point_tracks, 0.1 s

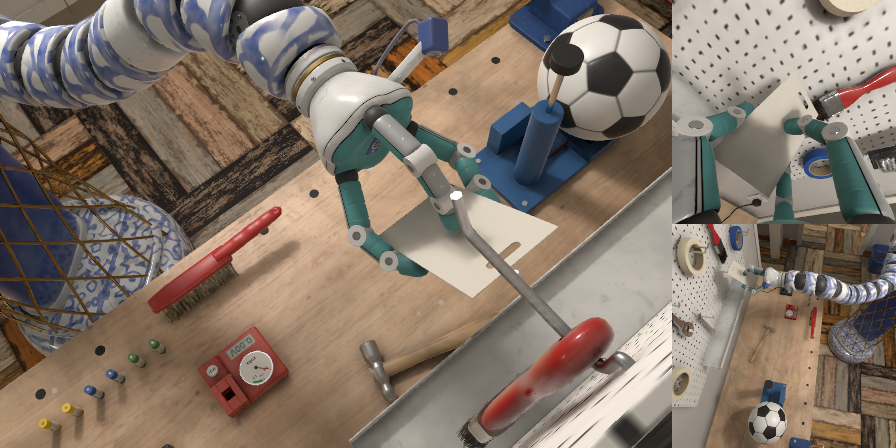R 87 0 477, 61 73 -32, -73 34 -60, 47, tips 0 -46 146, 8 4 142, -35 20 146. Camera 1055, -9 -44 -89
0: (352.9, 116.6, 0.516)
1: (476.7, 208.4, 0.497)
2: (422.0, 238.5, 0.456)
3: (0.000, -0.046, 0.146)
4: (0.008, 0.004, 0.142)
5: (-0.035, 0.020, 0.146)

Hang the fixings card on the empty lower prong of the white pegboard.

0: (361.2, 128.3, 0.519)
1: (480.1, 221.3, 0.492)
2: (437.5, 244.4, 0.461)
3: (0.000, -0.037, 0.145)
4: (0.008, 0.005, 0.141)
5: (-0.026, 0.009, 0.143)
